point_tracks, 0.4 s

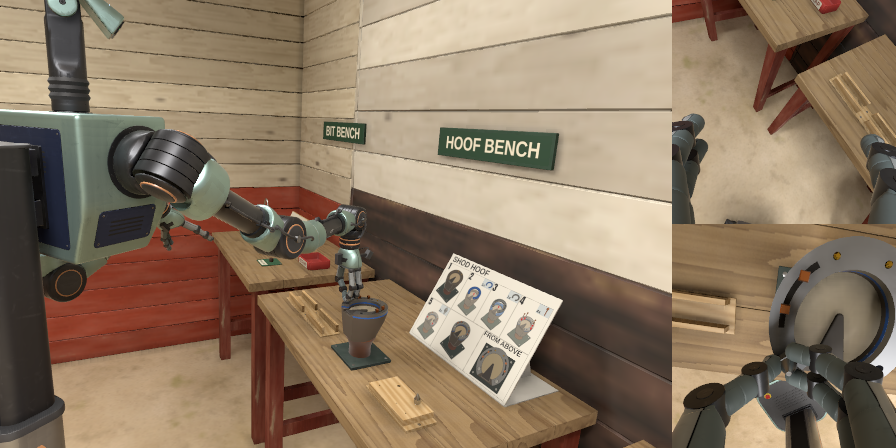R 33 209 1327, -4 97 22, 59 21 -78, 1, tips 0 -10 145, 12 9 145, -12 8 146. L -473 54 1443, 29 61 74, 96 -15 -25, 126, tips 0 75 145, 12 -74 147, -12 -74 147. Base. Camera 675, 4 -97 -22
0: (348.0, 255.0, 1.300)
1: (343.9, 292.8, 1.336)
2: (348.3, 295.1, 1.319)
3: (0.000, -0.010, 0.145)
4: (0.012, 0.009, 0.145)
5: (-0.012, 0.008, 0.146)
10: (166.5, 216.6, 1.355)
11: (207.9, 236.5, 1.425)
12: (168.1, 243.1, 1.462)
13: (0.000, 0.075, 0.145)
14: (0.012, -0.074, 0.147)
15: (-0.012, -0.074, 0.147)
base: (0.000, 0.000, 0.000)

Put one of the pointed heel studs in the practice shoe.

0: (348.9, 255.9, 1.300)
1: (347.4, 293.5, 1.337)
2: (346.0, 296.0, 1.318)
3: (0.000, 0.009, 0.136)
4: (0.012, -0.004, 0.140)
5: (-0.012, -0.005, 0.140)
10: (166.5, 216.6, 1.355)
11: (207.8, 236.5, 1.425)
12: (168.1, 243.1, 1.461)
13: (0.000, 0.074, 0.146)
14: (0.012, -0.073, 0.146)
15: (-0.012, -0.073, 0.147)
